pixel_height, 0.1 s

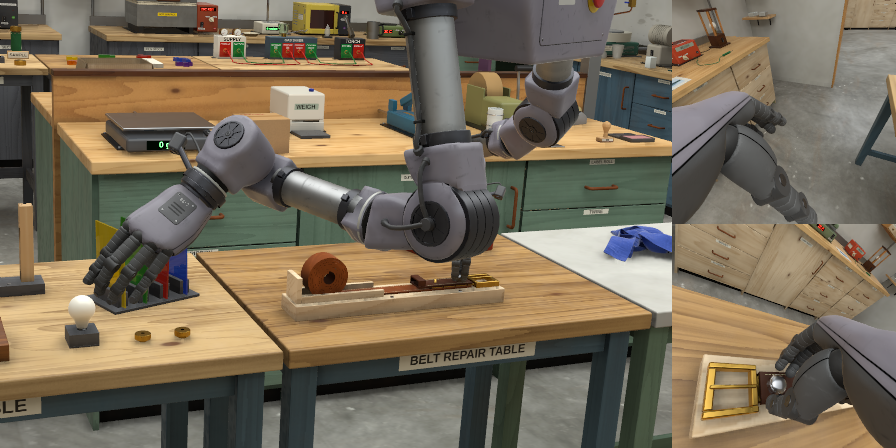R 286 622 2009, 0 100 0, -15 0 -99, 31, tips 15 24 125, 23 70 125, 5 70 126, -11 40 66, -27 38 59. L -256 434 1324, -44 87 21, 45 0 90, 96, tips 15 12 123, 26 -105 124, 5 -106 125, -16 -106 122, -40 -102 103. Base. Camera 682, 1 26 97, 100 -6 0

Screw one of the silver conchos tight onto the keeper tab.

R460271057500500500490t500506500i499495500m500494500r500500500l500500500 L124270248 B500500500
